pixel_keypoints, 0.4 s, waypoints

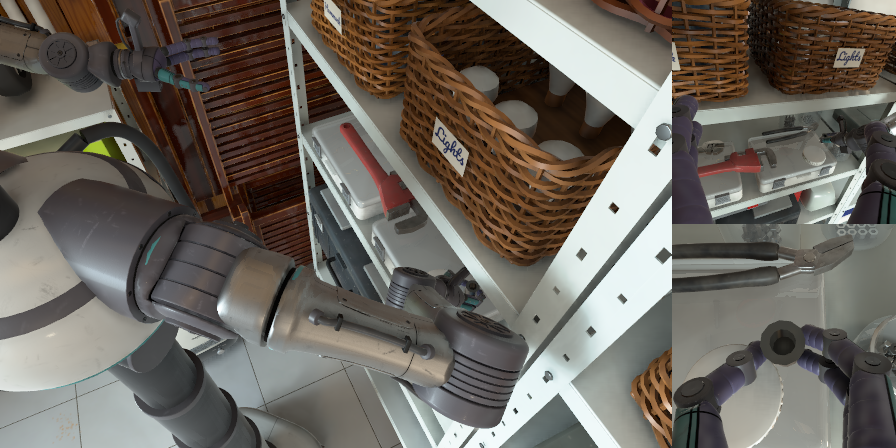R 221 108 765, 69 7 72, 50 68 -54, 15, tips 0 -14 96, 8 13 97, -8 11 97. L -171 -211 617, 100 -1 5, 4 77 -64, 83, tips 0 50 96, 8 -49 97, -8 -49 97. Camera 801, -3 -61 -79

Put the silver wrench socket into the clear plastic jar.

R603618482648625458654642467t500513494i500489496m500490496 L279261500
